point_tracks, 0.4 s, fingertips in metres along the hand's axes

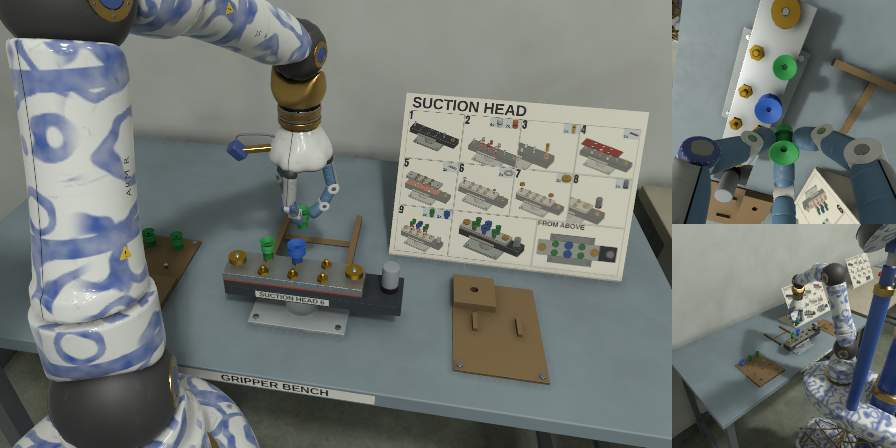R -52 -21 819, -2 80 60, 32 -57 76, 17, tips 0 -17 146, 14 8 146, -14 8 146. Base. Camera 1494, 1 -81 -59
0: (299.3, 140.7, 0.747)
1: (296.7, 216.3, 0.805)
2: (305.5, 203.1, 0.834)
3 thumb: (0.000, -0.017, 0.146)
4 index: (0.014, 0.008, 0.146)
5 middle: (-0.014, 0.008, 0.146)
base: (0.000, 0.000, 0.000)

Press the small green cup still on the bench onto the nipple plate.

0: (325.2, 168.7, 0.747)
1: (322.7, 240.0, 0.809)
2: (327.8, 231.6, 0.826)
3 thumb: (0.000, -0.005, 0.140)
4 index: (0.000, 0.000, 0.138)
5 middle: (0.001, 0.000, 0.137)
